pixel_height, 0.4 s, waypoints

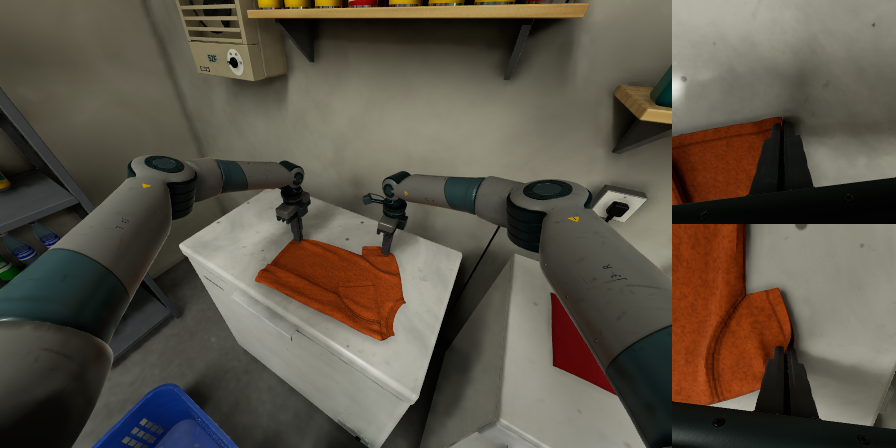R 173 616 586, 0 100 0, 49 0 87, 3. L -139 616 651, 0 100 0, 48 0 88, 2. Base. Head 9 40. Camera 630, 0 65 76, 100 0 0

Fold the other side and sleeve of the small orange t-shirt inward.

R385249015500500500498 L297237013499500500498 B500500500 E500500
